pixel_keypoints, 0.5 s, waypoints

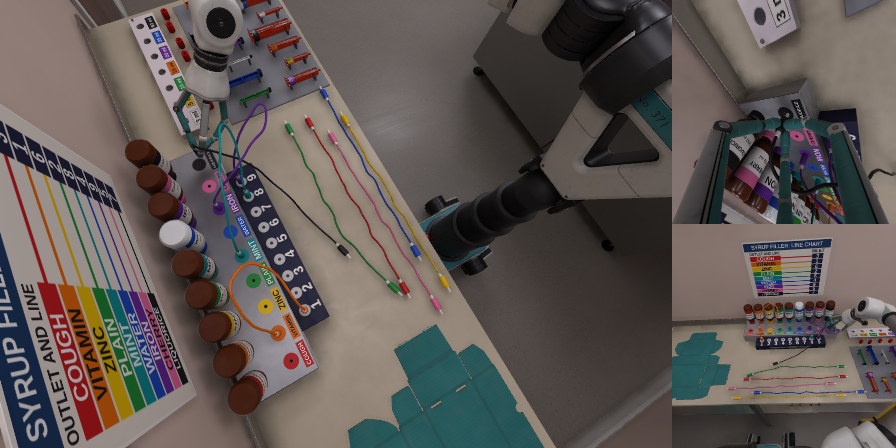R -319 -177 733, -39 63 67, 89 45 9, 8, tips 0 -12 198, 5 3 197, -10 8 199. Base. Camera 784, 7 -26 -96

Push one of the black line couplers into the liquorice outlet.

R365327496355391496362397495t500507498i493497497m510492496 B500500500
